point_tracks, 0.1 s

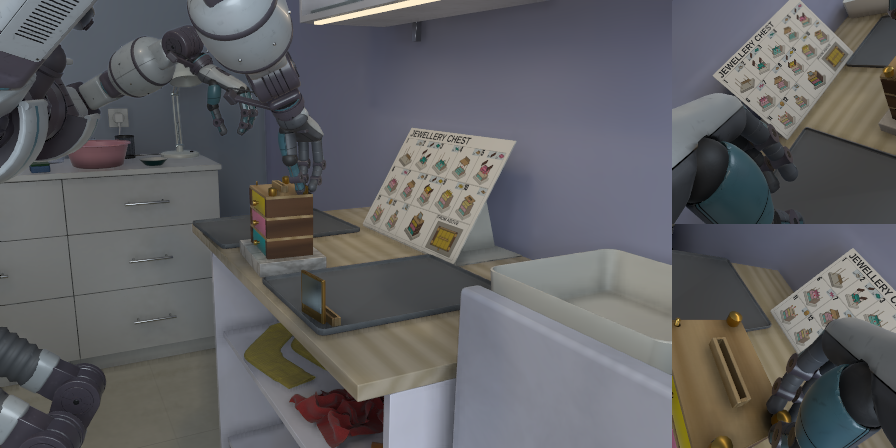R -68 -83 1240, 5 97 24, 48 -23 85, 6, tips 21 45 152, 34 72 154, 9 72 154. L -273 -254 1581, 5 97 23, -100 3 9, 28, tips 22 -34 153, 34 -83 155, 9 -82 154. Base. Camera 388, 0 -97 -23
0: (298.7, 124.3, 1.211)
1: (299.0, 184.0, 1.229)
2: (305.6, 181.8, 1.251)
3: (0.021, 0.045, 0.152)
4: (0.034, 0.072, 0.154)
5: (0.009, 0.072, 0.154)
10: (227.1, 80.0, 1.554)
11: (222.4, 127.2, 1.583)
12: (240.3, 126.3, 1.579)
13: (0.022, -0.034, 0.153)
14: (0.034, -0.083, 0.155)
15: (0.009, -0.082, 0.154)
base: (0.000, 0.000, 0.000)

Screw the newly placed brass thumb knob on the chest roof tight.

0: (298.2, 124.0, 1.213)
1: (298.4, 183.4, 1.233)
2: (305.3, 181.9, 1.248)
3: (0.024, 0.060, 0.147)
4: (0.032, 0.063, 0.151)
5: (0.008, 0.066, 0.150)
10: (227.1, 80.1, 1.554)
11: (222.4, 127.3, 1.583)
12: (240.4, 126.4, 1.579)
